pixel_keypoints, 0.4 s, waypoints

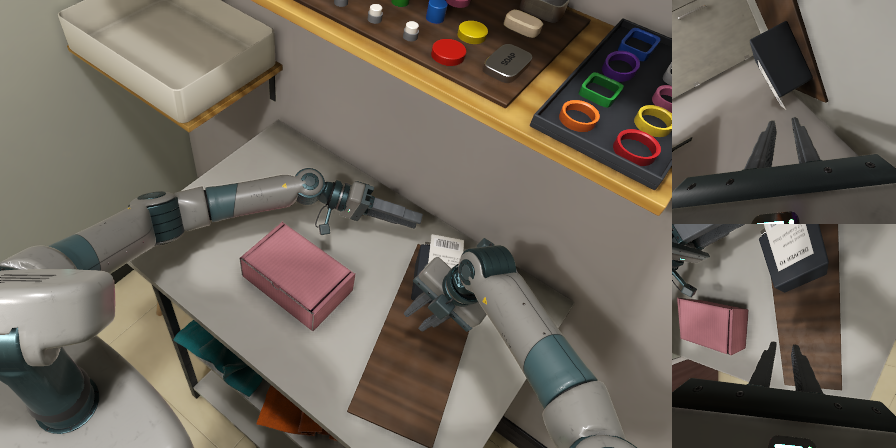R 161 182 1123, -29 43 85, 72 68 -9, 28. L 181 -9 1339, 95 30 8, -17 27 95, 30. Base. Camera 1142, 6 -62 -78

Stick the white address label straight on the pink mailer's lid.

R609608500572625500590650500 L548493496592519497600511496 B500500500
